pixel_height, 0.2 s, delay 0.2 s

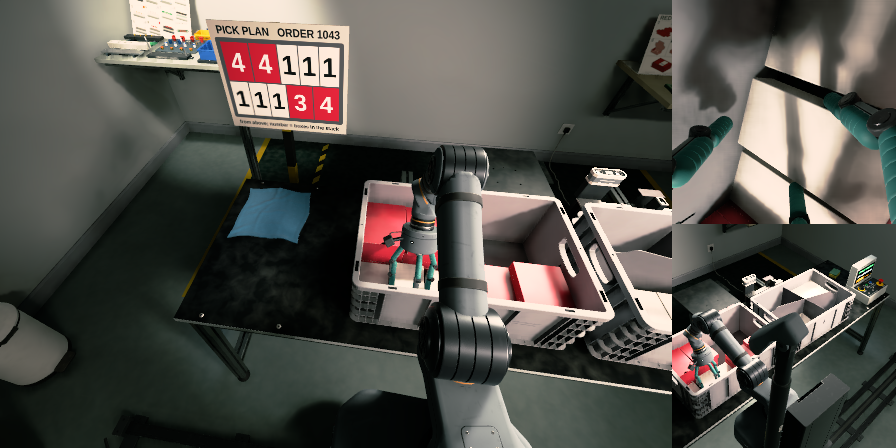R 215 791 436, -7 86 -50, -79 25 56, 105. Base. Head 10 49. Camera 871, 0 75 66, 100 0 0

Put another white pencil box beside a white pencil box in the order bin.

R409292075500500500483 B500500500
